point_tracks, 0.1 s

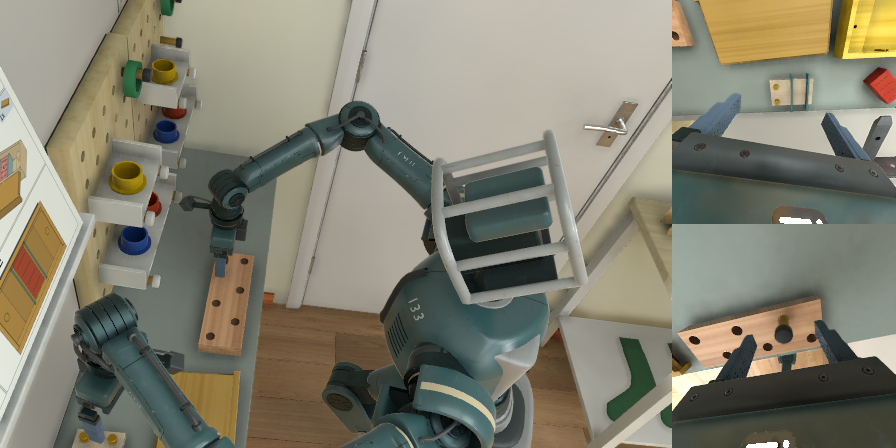R -249 71 1325, -18 67 72, 2 -73 68, 79. L -329 265 910, -18 67 72, -28 66 -69, 110. Base. Camera 1133, 18 -67 -72
0: (224.9, 218.7, 1.238)
1: (218.8, 273.1, 1.291)
2: (225.4, 238.5, 1.359)
10: (111.0, 357.6, 0.824)
11: (93.8, 437.4, 0.864)
12: (139.3, 362.8, 0.955)
base: (0.000, 0.000, 0.000)

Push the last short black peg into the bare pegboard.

0: (224.5, 224.3, 1.251)
1: (219.7, 271.1, 1.316)
2: (223.8, 249.8, 1.358)
10: (111.0, 357.5, 0.824)
11: (93.8, 437.3, 0.864)
12: (139.3, 362.7, 0.955)
